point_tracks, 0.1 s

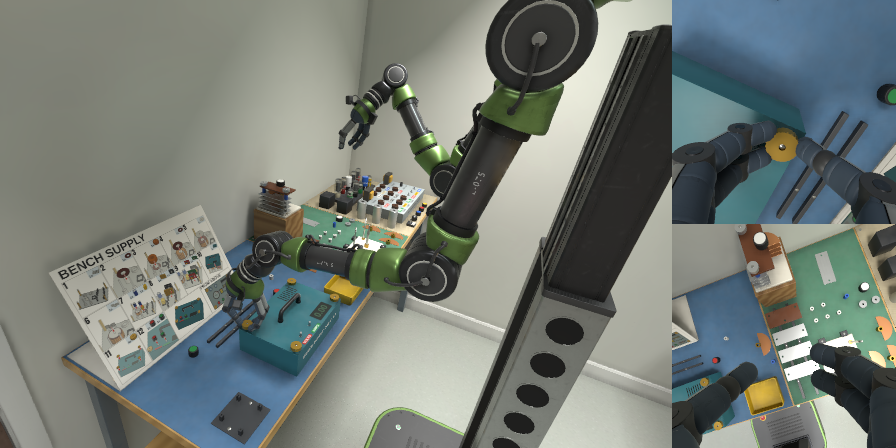R 39 -257 1186, -40 70 59, 64 -24 73, 42, tips 0 -30 145, 12 29 147, -12 29 146. L -223 245 923, -8 89 46, -99 -11 5, 16, tips 0 17 145, 12 -15 147, -12 -16 146. Base. Camera 1556, 9 -88 -46
0: (363.7, 109.9, 1.115)
1: (341.0, 143.8, 1.163)
2: (352.9, 142.2, 1.208)
3: (0.000, -0.030, 0.145)
4: (0.012, 0.029, 0.147)
5: (-0.012, 0.029, 0.146)
10: (243.9, 281.9, 0.868)
11: (238.7, 320.0, 0.924)
12: (252.7, 321.8, 0.922)
13: (0.000, 0.017, 0.145)
14: (0.012, -0.015, 0.147)
15: (-0.012, -0.016, 0.146)
base: (0.000, 0.000, 0.000)

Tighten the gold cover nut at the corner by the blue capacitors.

10: (244.3, 282.2, 0.868)
11: (241.4, 320.3, 0.924)
12: (249.4, 321.8, 0.922)
13: (0.000, 0.006, 0.141)
14: (0.012, -0.006, 0.144)
15: (-0.012, -0.009, 0.144)
